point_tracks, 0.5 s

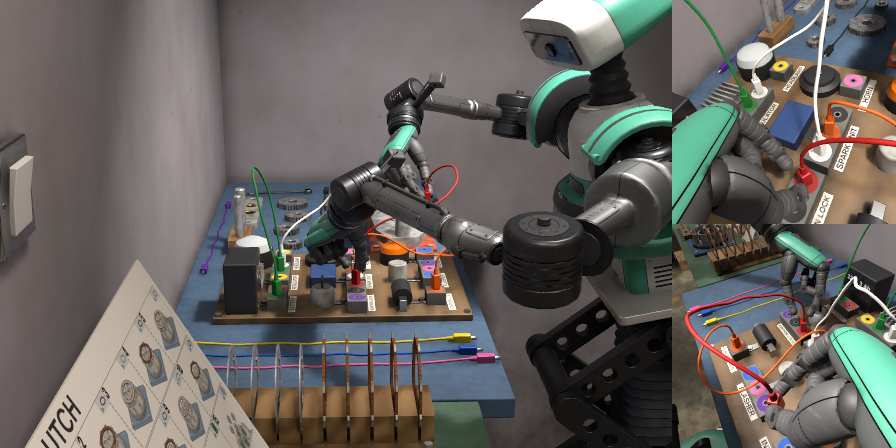R 155 -57 1723, 46 86 -21, -71 22 -67, 1, tips 15 35 124, 16 59 125, 7 45 65, -10 42 58, -21 41 53. L 25 64 1575, 30 76 57, 72 20 -66, 7, tips 19 -31 124, 15 -62 125, 7 -44 64, -10 -42 57, -22 -41 52. Base. Camera 591, -2 -96 -29
0: (390.3, 133.9, 1.748)
1: (426.4, 189.8, 1.730)
2: (418.5, 192.2, 1.716)
3: (0.015, 0.035, 0.124)
4: (0.016, 0.059, 0.125)
5: (0.007, 0.045, 0.065)
6: (-0.010, 0.042, 0.058)
7: (-0.021, 0.041, 0.053)
10: (327.3, 205.4, 1.507)
11: (356.5, 264.8, 1.566)
12: (344.0, 260.9, 1.584)
13: (0.019, -0.031, 0.124)
14: (0.015, -0.062, 0.125)
15: (0.007, -0.044, 0.064)
16: (-0.010, -0.042, 0.057)
17: (-0.022, -0.041, 0.052)
base: (0.000, 0.000, 0.000)

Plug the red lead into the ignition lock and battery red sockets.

0: (389.5, 128.2, 1.688)
1: (418.6, 187.8, 1.652)
2: (408.5, 189.4, 1.643)
3: (0.016, 0.042, 0.122)
4: (0.017, 0.051, 0.122)
5: (0.007, 0.044, 0.065)
10: (332.7, 186.6, 1.457)
11: (363.6, 248.9, 1.514)
12: (348.9, 244.6, 1.535)
13: (0.016, -0.028, 0.124)
14: (0.015, -0.065, 0.125)
15: (0.007, -0.044, 0.073)
16: (-0.010, -0.041, 0.065)
17: (-0.021, -0.039, 0.059)
